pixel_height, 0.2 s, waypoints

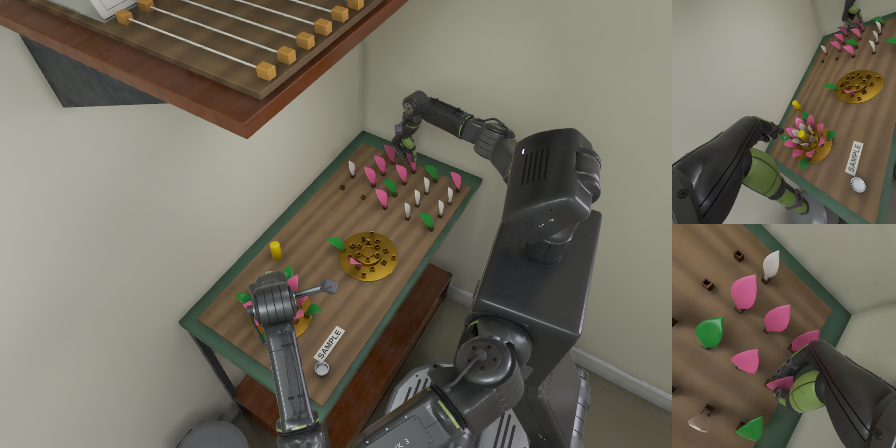R 210 1127 1188, 42 86 -28, -71 51 49, 4, tips 15 34 124, 24 52 126, 7 54 125, -10 41 58, -21 41 53. L -150 881 488, 0 100 0, 31 0 -95, 96, tips 15 12 123, 21 -106 124, 4 -106 125, -13 -107 122, -28 -104 102. Base. Camera 1192, -3 78 63, 100 4 0

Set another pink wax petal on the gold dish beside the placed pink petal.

R410157073500500500496t502514496i498492497m499495497r499501499l500501498 L282306311t500500500 B500500500
